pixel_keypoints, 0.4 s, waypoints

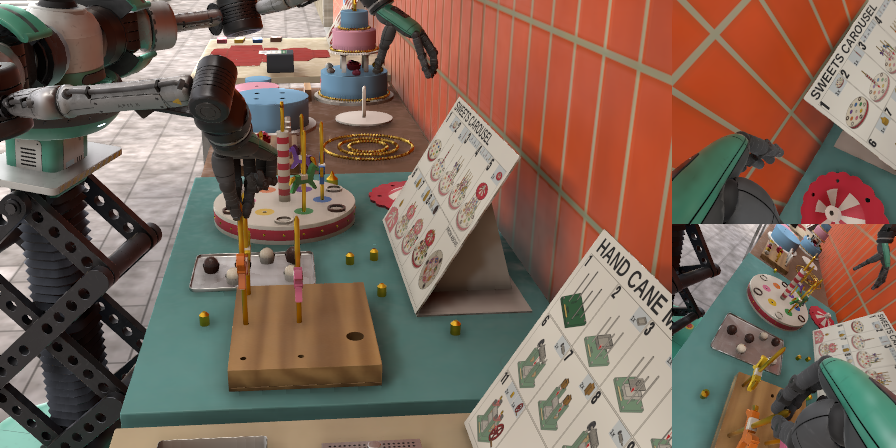R -138 -19 1113, 1 93 37, 20 -36 91, 0, tips 16 43 122, 22 58 126, 6 58 125, -10 40 66, -22 39 60. L 143 -328 1690, 0 93 37, -92 -14 37, 96, tips 15 12 123, 21 -106 124, 4 -106 125, -13 -107 122, -28 -104 102. Base. Camera 573, -1 -93 -37

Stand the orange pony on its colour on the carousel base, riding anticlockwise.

R396319489398448491402443488t501506498i500496499m500498499r500500500l500500499
